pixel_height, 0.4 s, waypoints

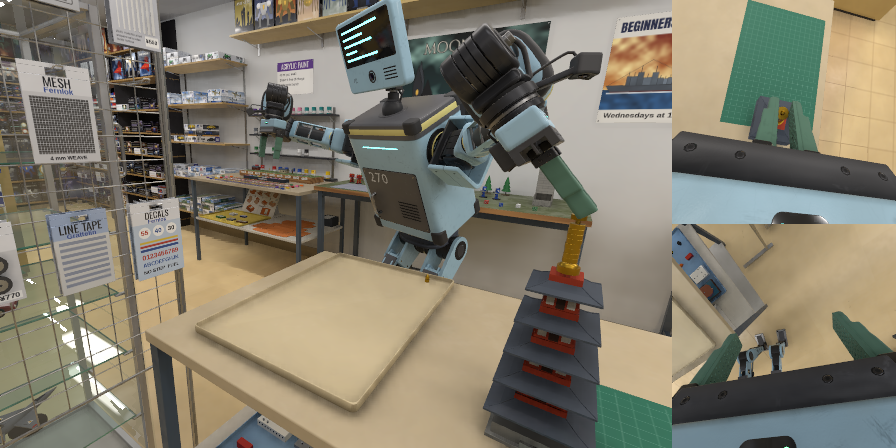R -238 72 1241, -14 98 -11, -58 1 81, 110. L 286 69 388, 53 77 -37, -57 0 -82, 14. Base. Camera 386, 1 25 97, 100 -3 0

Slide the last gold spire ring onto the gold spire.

L579210309500500500486 B500500500
